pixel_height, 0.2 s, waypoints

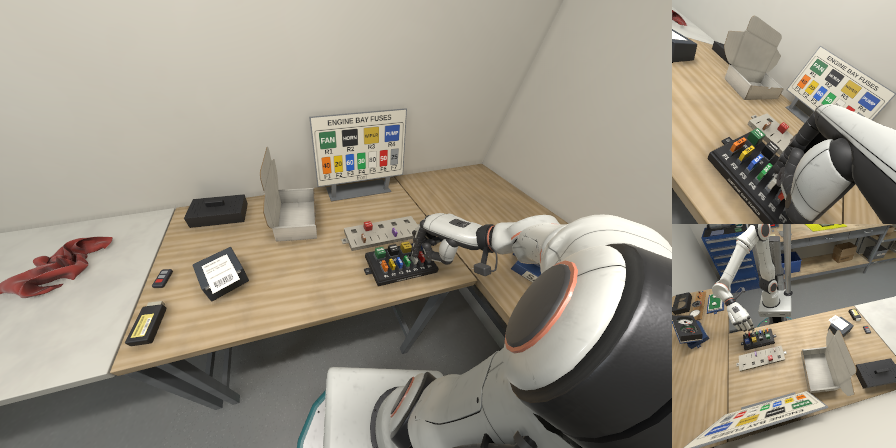R 250 541 433, -23 96 16, -53 -26 80, 0, tips 30 63 114, 24 69 177, 9 62 106, -15 57 94, -31 55 85. Base. Camera 640, 0 69 72, 100 0 0

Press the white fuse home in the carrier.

R420251099499501500500t500500500i500498499m500500500r500500500l500500500
